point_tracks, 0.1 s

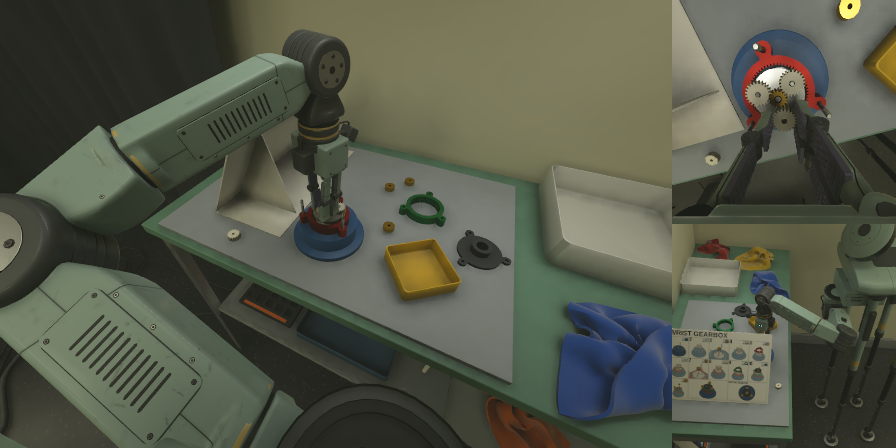R -26 -36 520, 0 71 71, 72 49 -49, 23. Base. Head 18 45. Camera 458, 0 -71 -71
0: (318.9, 149.5, 0.435)
1: (314.1, 199.6, 0.531)
2: (329.3, 209.7, 0.509)
base: (0.000, 0.000, 0.000)
head: (0.314, 0.786)

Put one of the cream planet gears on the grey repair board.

0: (318.9, 137.0, 0.417)
1: (315.4, 192.1, 0.511)
2: (328.0, 200.2, 0.494)
head: (0.313, 0.786)
